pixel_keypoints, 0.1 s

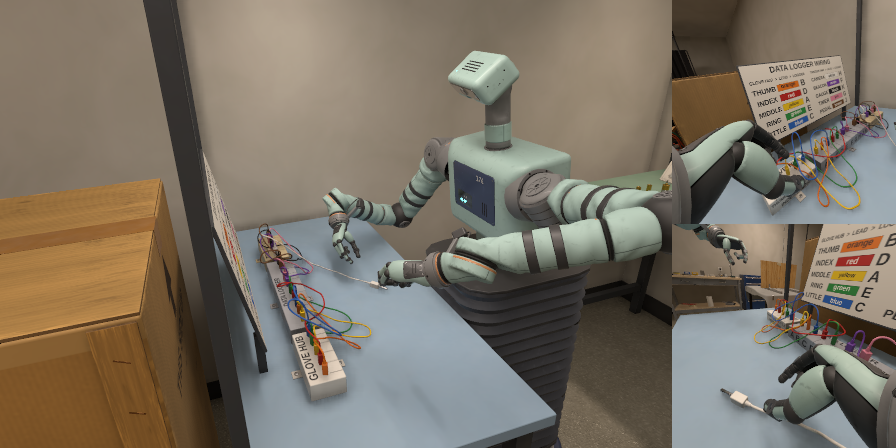R 54 102 1349, 57 82 -4, -56 36 -75, 16, tips 13 20 104, 13 60 106, 5 37 62. L 116 120 904, -15 47 87, 99 13 10, 16, tips 13 -19 105, 13 -60 105, 5 -36 62. Base. Camera 1535, -5 -91 -40

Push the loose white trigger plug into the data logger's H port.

R498510508525553494520558500t500500500i500500500m500500500 L573551500565588500546585500t500501500i501500500m500500500 B500500500
